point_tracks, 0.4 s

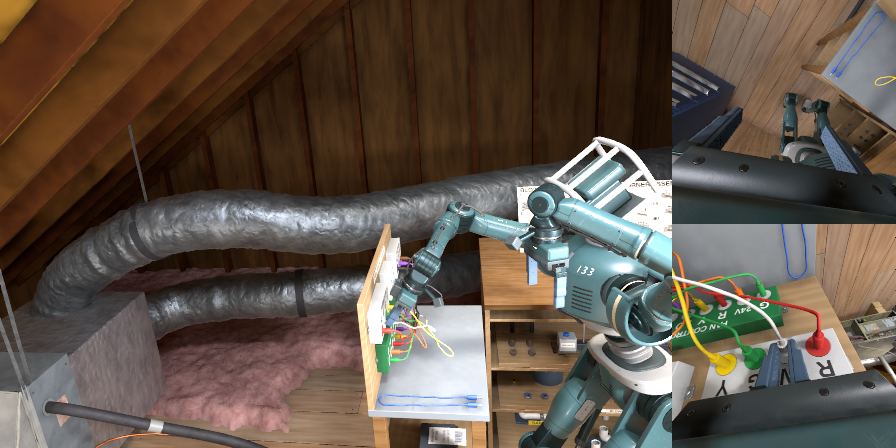R 158 277 1633, -44 81 39, -21 34 -92, 12. L 461 146 1248, 11 94 32, -14 -31 94, 110. Base. Camera 1038, -11 -94 -32
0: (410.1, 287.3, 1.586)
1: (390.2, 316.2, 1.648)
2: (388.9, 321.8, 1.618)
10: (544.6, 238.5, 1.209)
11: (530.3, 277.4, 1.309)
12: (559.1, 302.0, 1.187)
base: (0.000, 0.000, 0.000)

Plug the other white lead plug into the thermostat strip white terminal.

0: (410.6, 287.9, 1.586)
1: (391.2, 315.8, 1.654)
2: (389.4, 323.6, 1.612)
10: (544.5, 238.5, 1.209)
11: (530.2, 277.4, 1.309)
12: (559.0, 302.1, 1.187)
